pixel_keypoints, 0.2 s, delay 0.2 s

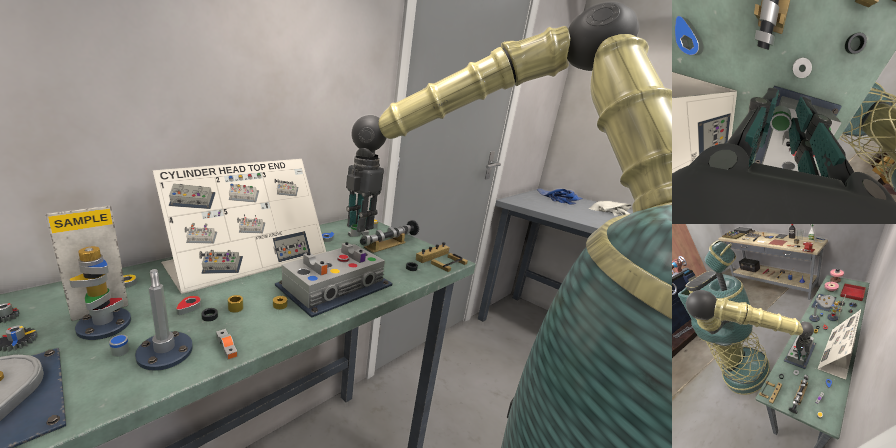R 66 -6 958, -7 93 36, 61 32 -73, 26. Base. Camera 456, 5 -94 -35

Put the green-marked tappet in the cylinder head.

R535448449528514441533518460 B500500500
